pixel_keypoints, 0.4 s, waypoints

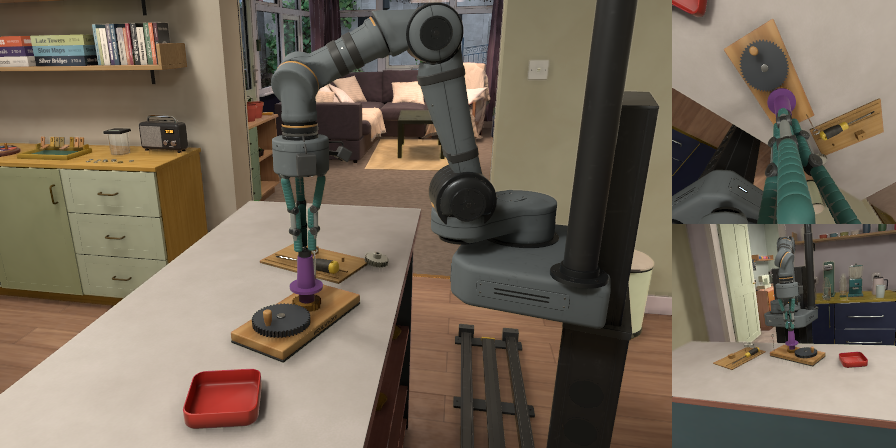R -59 35 1011, 2 95 32, -95 -8 30, 15. Base. Camera 520, -2 -94 -33

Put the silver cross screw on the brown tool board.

R466435500470531493465524507 B500500500
